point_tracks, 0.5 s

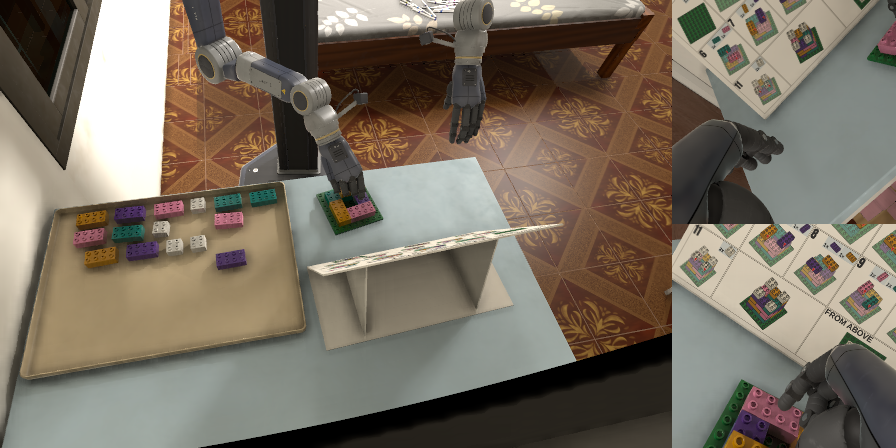R 47 -84 981, 21 57 80, 39 70 -60, 21, tips 16 22 124, 15 72 125, 6 43 74, -10 41 66, -21 39 59. L 285 -254 1019, -3 54 84, -3 -84 54, 96, tips 15 12 123, 21 -106 124, 4 -106 125, -12 -107 122, -28 -104 102. Base. Camera 836, 4 -55 -84
0: (344.9, 152.4, 0.885)
1: (351.0, 182.3, 0.993)
2: (358.1, 193.3, 0.968)
3: (0.016, 0.022, 0.124)
4: (0.015, 0.072, 0.125)
5: (0.006, 0.043, 0.074)
6: (-0.010, 0.041, 0.066)
7: (-0.021, 0.039, 0.059)
10: (464.1, 80.3, 0.918)
11: (445.7, 104.7, 1.050)
12: (454.0, 137.6, 0.987)
13: (0.015, 0.012, 0.123)
14: (0.021, -0.106, 0.124)
15: (0.004, -0.106, 0.125)
16: (-0.012, -0.107, 0.122)
17: (-0.028, -0.104, 0.102)
base: (0.000, 0.000, 0.000)

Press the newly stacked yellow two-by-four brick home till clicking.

0: (344.7, 141.8, 0.869)
1: (347.6, 173.8, 0.978)
2: (354.5, 185.8, 0.952)
3: (0.015, 0.021, 0.124)
5: (0.006, 0.043, 0.075)
7: (-0.021, 0.039, 0.060)
10: (464.3, 80.8, 0.917)
11: (445.9, 105.1, 1.049)
12: (454.2, 138.1, 0.987)
16: (-0.013, -0.107, 0.122)
